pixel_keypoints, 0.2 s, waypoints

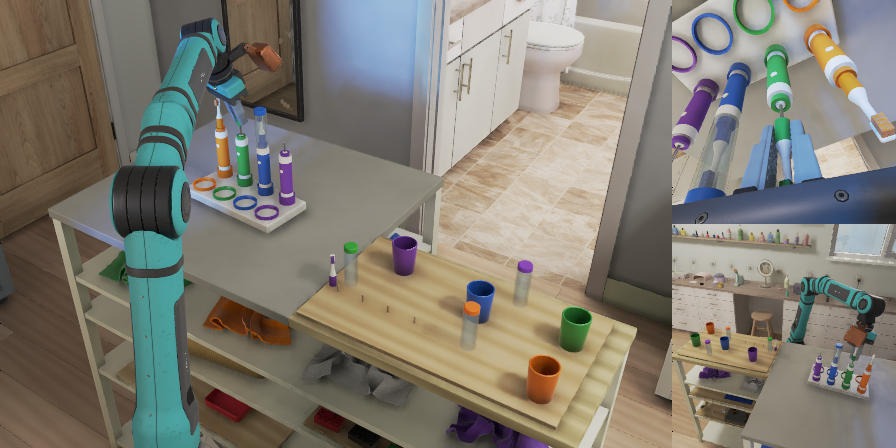R -232 -256 1803, 27 67 69, -64 -42 65, 14. Base. Camera 1856, -1 -84 -55

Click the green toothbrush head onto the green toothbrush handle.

R386289504407351505400345503 B500500500
